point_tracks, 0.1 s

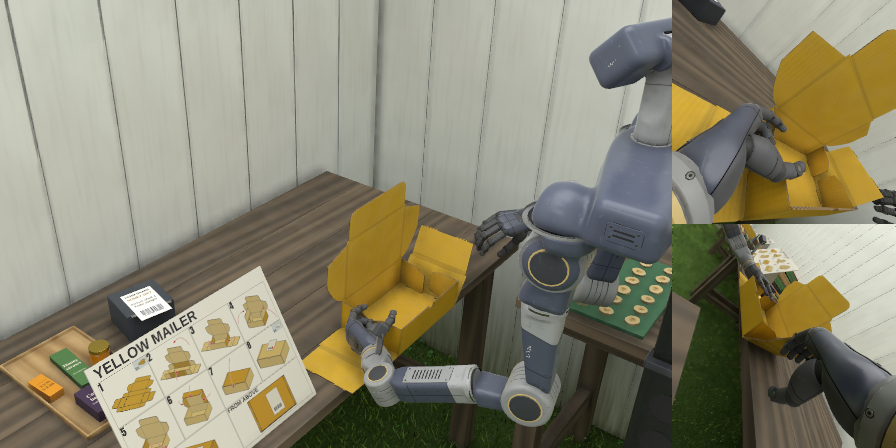R 397 69 1897, -51 69 51, -79 -14 -60, 55, tips 15 12 124, 21 82 125, 4 82 125, -12 82 122, -27 84 109. L 93 205 1711, 47 -40 79, 88 21 -42, 38, tips 24 -10 125, 18 -82 126, 6 -44 72, -10 -41 64, -21 -40 58. Base. Camera 1904, 0 -87 -50
0: (521.6, 217.6, 1.835)
1: (500.9, 252.0, 1.919)
2: (481.3, 248.4, 1.874)
3: (0.015, 0.012, 0.124)
4: (0.021, 0.082, 0.125)
5: (0.004, 0.082, 0.125)
6: (-0.012, 0.082, 0.122)
7: (-0.027, 0.084, 0.109)
10: (352.2, 339.6, 1.617)
11: (387.4, 315.6, 1.699)
12: (364.3, 309.0, 1.724)
13: (0.024, -0.010, 0.125)
14: (0.018, -0.082, 0.126)
15: (0.006, -0.044, 0.072)
16: (-0.010, -0.041, 0.064)
17: (-0.021, -0.040, 0.058)
base: (0.000, 0.000, 0.000)

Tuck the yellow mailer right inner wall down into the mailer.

0: (509.3, 211.0, 1.865)
1: (486.3, 244.9, 1.946)
2: (470.8, 243.7, 1.890)
3: (0.015, 0.011, 0.124)
10: (352.8, 343.8, 1.622)
11: (388.8, 319.7, 1.703)
12: (363.7, 312.7, 1.730)
13: (0.015, -0.007, 0.124)
14: (0.015, -0.086, 0.125)
